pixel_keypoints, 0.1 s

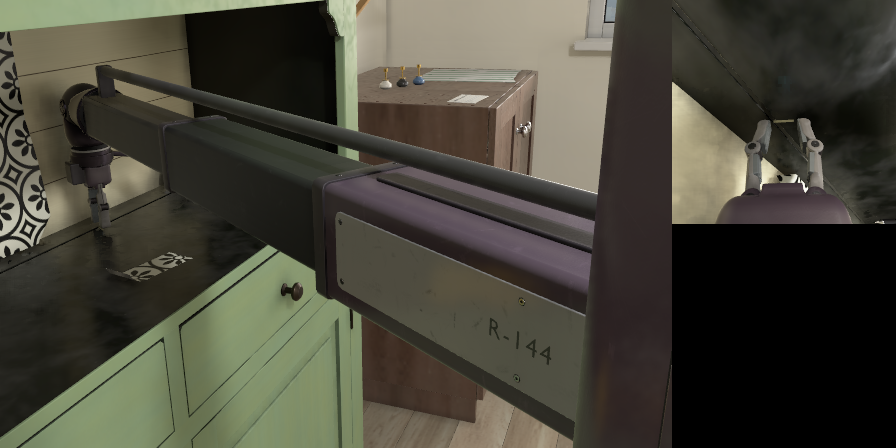R -408 -9 1228, 2 95 32, 60 25 -76, 29. Camera 402, -3 -94 -33

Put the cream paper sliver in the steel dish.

R257396502261492502271503502
